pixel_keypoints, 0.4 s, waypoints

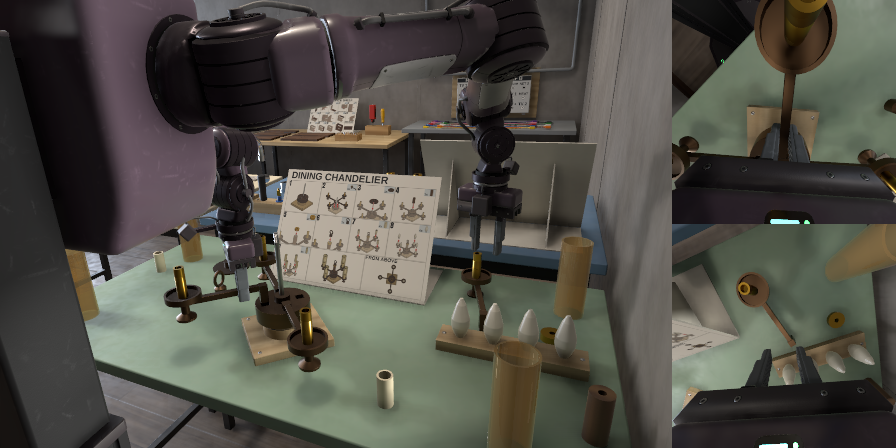R 302 44 908, 5 94 33, 77 18 -62, 34. L -182 135 887, 4 94 33, -34 -30 89, 11. Base. Camera 1308, -5 -94 -33

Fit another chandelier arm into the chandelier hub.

R652445501 L401521503407603497408609508 B500500500
